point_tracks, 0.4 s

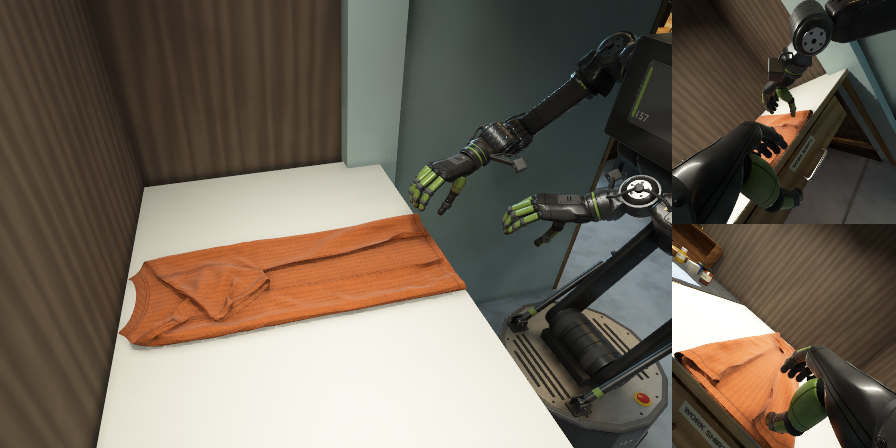R 220 -38 1028, -42 85 31, -75 -14 -64, 60, tips 15 9 124, 21 84 125, 4 84 125, -13 85 121, -27 87 109. L 408 18 970, -37 66 65, 87 50 -2, 60, tips 15 -9 124, 21 -84 125, 4 -85 126, -13 -85 122, -28 -86 109. Base. Camera 800, -1 -81 -59
0: (457.3, 159.6, 0.991)
1: (441.4, 209.1, 1.054)
2: (419.9, 203.5, 1.003)
3: (0.015, 0.009, 0.124)
4: (0.021, 0.084, 0.125)
5: (0.004, 0.084, 0.125)
6: (-0.013, 0.085, 0.121)
7: (-0.027, 0.087, 0.109)
10: (561.8, 191.9, 0.892)
11: (539.4, 240.4, 0.969)
12: (507.1, 221.9, 0.971)
13: (0.015, -0.009, 0.124)
14: (0.021, -0.084, 0.125)
15: (0.004, -0.085, 0.126)
16: (-0.013, -0.085, 0.122)
17: (-0.028, -0.086, 0.109)
base: (0.000, 0.000, 0.000)

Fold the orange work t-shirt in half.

0: (461.8, 165.3, 1.042)
1: (439.8, 212.3, 1.095)
2: (421.3, 201.5, 1.042)
4: (0.021, 0.085, 0.125)
10: (539.8, 209.6, 0.895)
11: (507.3, 254.9, 0.969)
12: (480.3, 235.2, 0.950)
17: (-0.027, -0.087, 0.109)
